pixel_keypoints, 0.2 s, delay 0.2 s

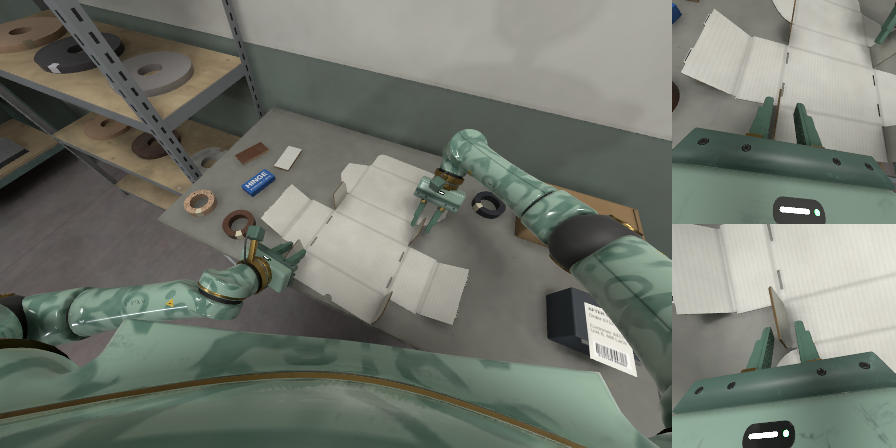R 235 2 626, -29 82 49, -85 -45 26, 30. L -101 65 556, 42 -24 88, 85 44 -28, 30. Base. Head 6 59. Camera 584, 0 -51 -86

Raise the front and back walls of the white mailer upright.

R605444542591508524574496523 L422598573465561539450547539 E501499
